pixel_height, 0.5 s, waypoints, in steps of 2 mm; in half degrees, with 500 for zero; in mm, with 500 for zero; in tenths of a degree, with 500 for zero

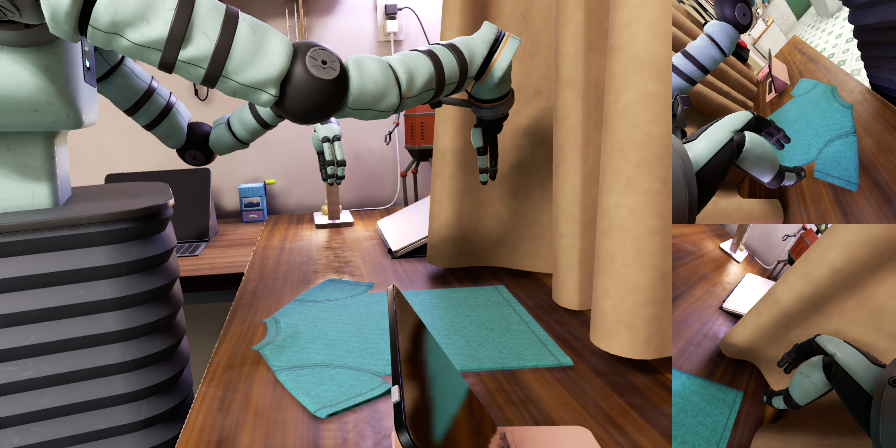R 231 126 893, 0 100 0, 34 0 94, 36, tips 13 15 105, 18 64 106, 4 64 105. L -19 125 975, 0 100 0, -30 0 95, 36, tips 13 -15 104, 18 -64 105, 4 -63 105. Base. Camera 1074, -1 21 98, 100 6 0

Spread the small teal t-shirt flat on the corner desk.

R485251411500500500499t500500500i500500500m500500500 L333245412499500501501t500500500i500500500m500500500 B500500500
